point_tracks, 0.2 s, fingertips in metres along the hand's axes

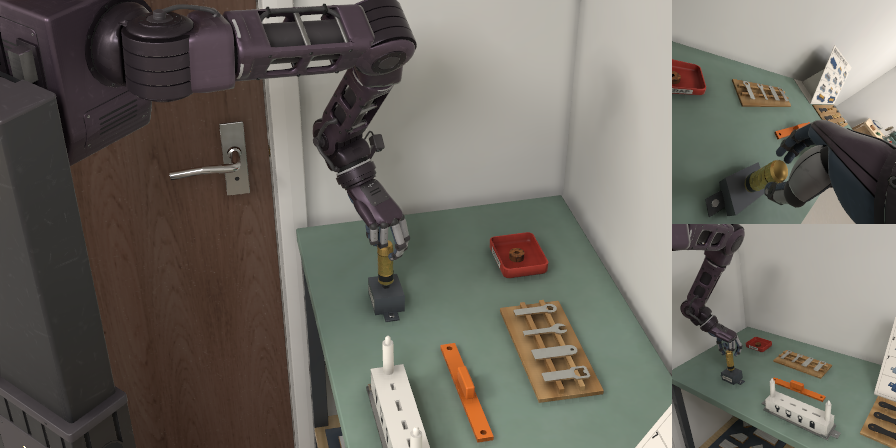R 81 36 1812, 4 83 56, 65 41 -64, 33, tips 12 17 104, 20 62 105, 5 62 105, -8 34 56, -18 33 50. Base. Camera 2041, -4 -82 -57
0: (384.4, 182.3, 1.744)
1: (374.2, 238.3, 1.829)
2: (396.3, 252.0, 1.795)
3 thumb: (0.012, 0.017, 0.104)
4 index: (0.020, 0.062, 0.105)
5 middle: (0.005, 0.062, 0.105)
6 ring: (-0.008, 0.034, 0.056)
7 little: (-0.018, 0.033, 0.050)
base: (0.000, 0.000, 0.000)

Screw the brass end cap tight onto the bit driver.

0: (384.4, 182.8, 1.744)
1: (371.5, 242.7, 1.820)
2: (399.6, 247.9, 1.805)
3 thumb: (0.012, 0.020, 0.104)
4 index: (0.020, 0.058, 0.105)
5 middle: (0.006, 0.059, 0.105)
